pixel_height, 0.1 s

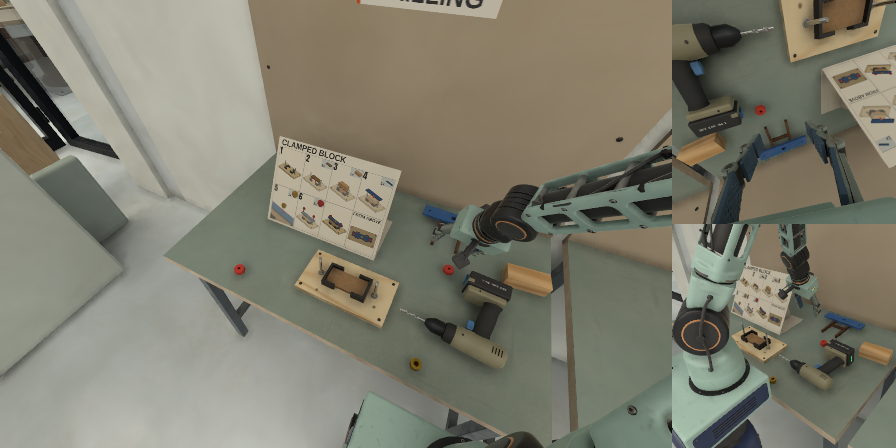R 293 558 428, 3 88 47, -90 -18 41, 74. Base. Head 26 49. Camera 772, 0 75 66, 100 0 0

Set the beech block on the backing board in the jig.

R464242212497481477500
